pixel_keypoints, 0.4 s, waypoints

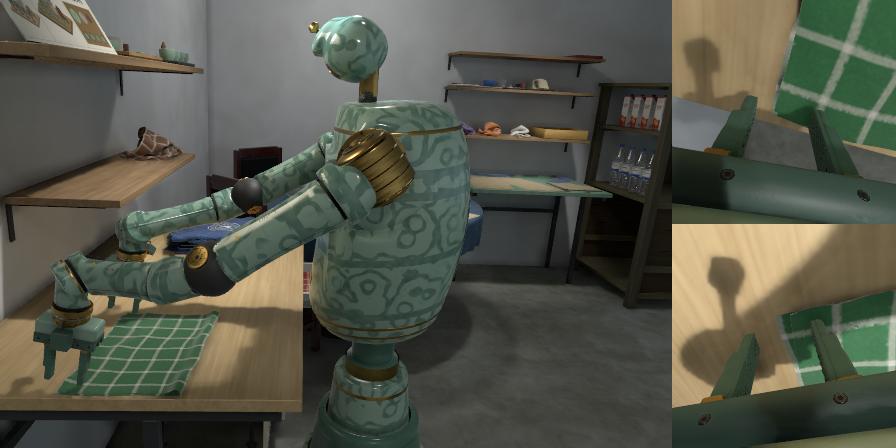R -540 207 1299, -24 94 23, 97 22 8, 50. L -524 292 990, -23 94 25, 97 21 9, 50. Base. Camera 1397, 5 -96 -26

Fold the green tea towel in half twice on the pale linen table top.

R297525490276587490300596490 L238603488246692487212681487 B500500500
